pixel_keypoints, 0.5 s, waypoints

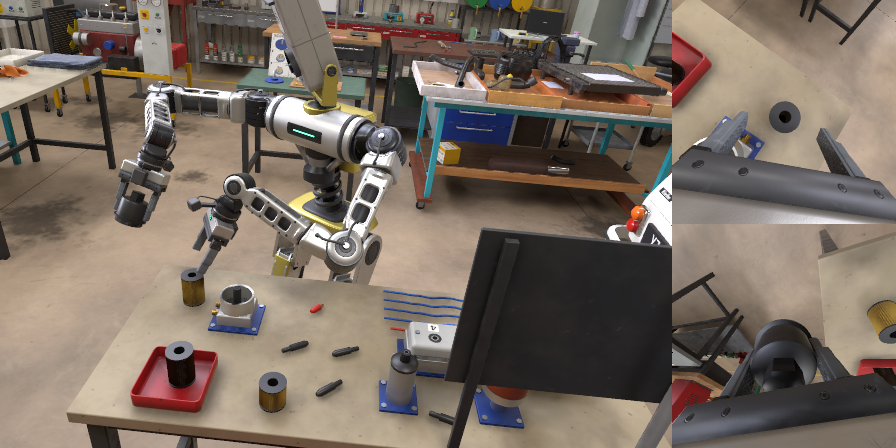R -526 -34 1282, -38 92 12, 93 38 3, 69. L -335 80 1224, -52 81 26, -33 -48 81, 96. Base. Camera 822, 7 -87 -49

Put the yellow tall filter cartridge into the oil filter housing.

R313415500283470500311488500 L387492505362532505367569506 B500500500
